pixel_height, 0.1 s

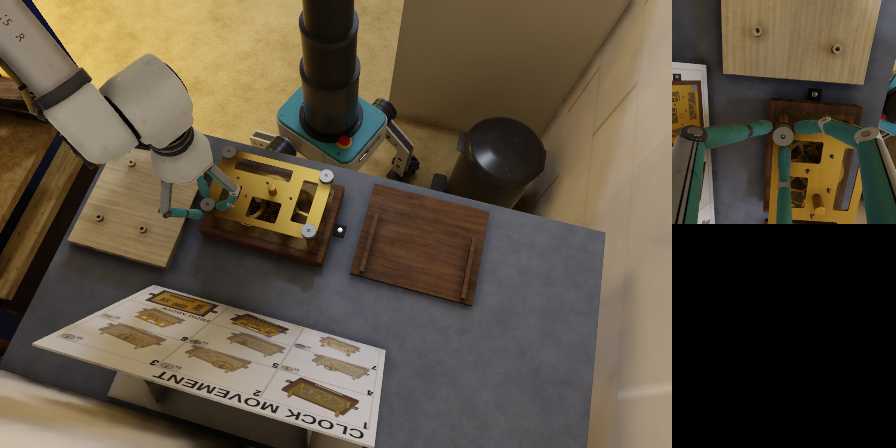R -215 784 359, 0 100 0, 66 0 75, 29, tips 0 -22 199, 18 10 198, -17 10 199. Base. Camera 872, 0 93 38, 100 0 0

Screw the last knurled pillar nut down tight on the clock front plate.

R207202088500500500484t500510497i487492496m512493496 B500500500
